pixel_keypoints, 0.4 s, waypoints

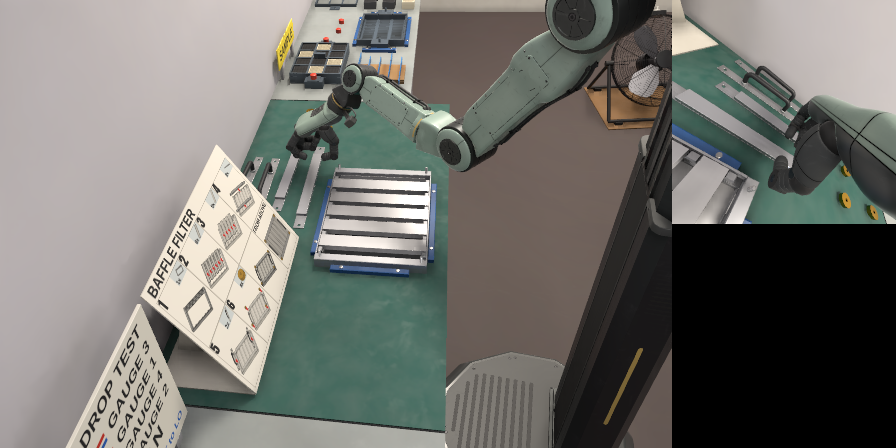R -56 -171 1583, 5 74 67, -99 -7 14, 21, tips 22 28 128, 23 84 130, 8 53 90, -13 49 80. Base. Camera 976, -6 -74 -67

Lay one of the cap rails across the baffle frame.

R476364519488420518470419518t500500500i500500500m500500500r500500500
